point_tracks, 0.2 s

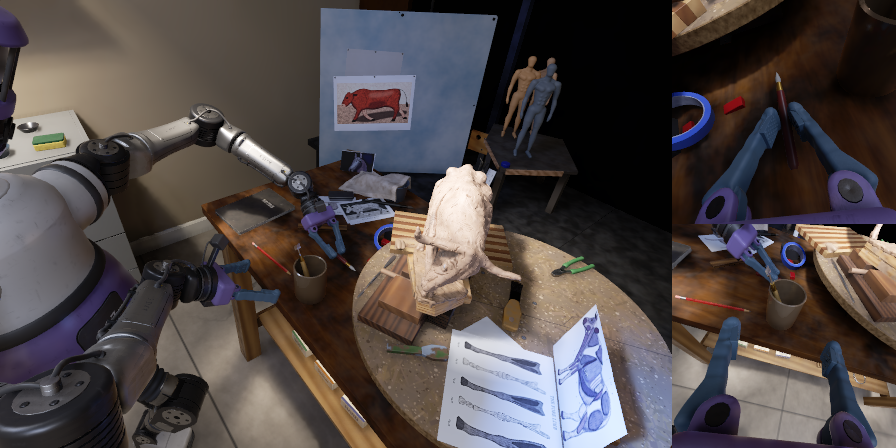R -165 120 827, 64 7 77, 65 48 -59, 100. L 1 74 1055, 47 87 -14, -79 35 -50, 11. Camera 736, 4 -80 -60
0: (206.9, 282.2, 0.735)
1: (242.6, 264.4, 0.862)
2: (273.1, 296.3, 0.792)
10: (314.7, 212.2, 1.072)
11: (330.8, 252.8, 1.047)
12: (340.0, 248.3, 1.063)

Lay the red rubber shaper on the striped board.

0: (206.8, 282.2, 0.734)
1: (242.6, 264.4, 0.862)
2: (273.0, 296.3, 0.791)
10: (320.6, 197.1, 1.053)
11: (339.2, 237.4, 1.031)
12: (346.8, 233.5, 1.045)
